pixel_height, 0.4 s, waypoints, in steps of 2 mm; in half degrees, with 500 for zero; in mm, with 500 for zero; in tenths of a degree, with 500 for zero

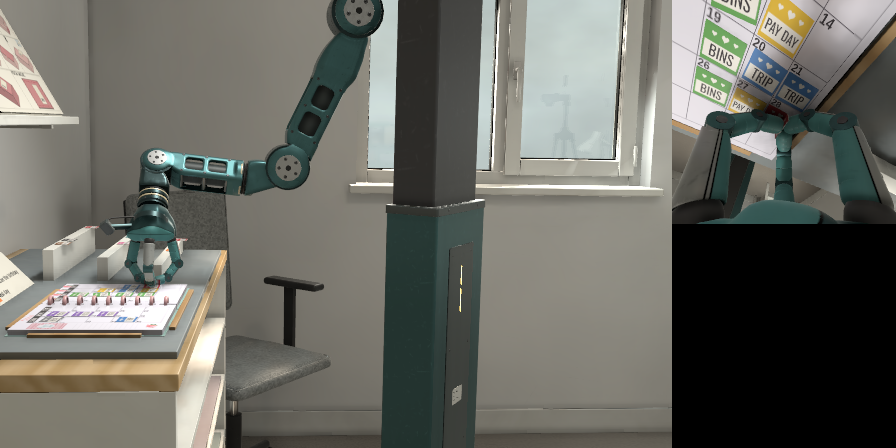R -355 324 1582, 1 100 -5, -8 5 100, 0, tips 0 -10 136, 7 4 137, -7 4 136. Base. Camera 1205, 0 12 99, 100 -2 0

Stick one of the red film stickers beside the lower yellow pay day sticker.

R151286440503500500499t500503498i495497496m504498497 B500500500
